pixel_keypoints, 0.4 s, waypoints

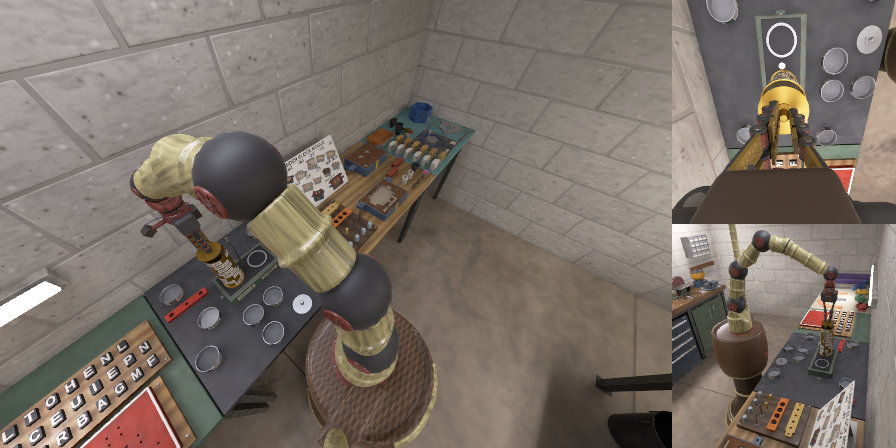R -442 76 756, 0 62 78, 76 51 -40, 14. Base. Camera 961, 0 -62 -79

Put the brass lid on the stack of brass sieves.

R353497506370528502373533509 B500500500
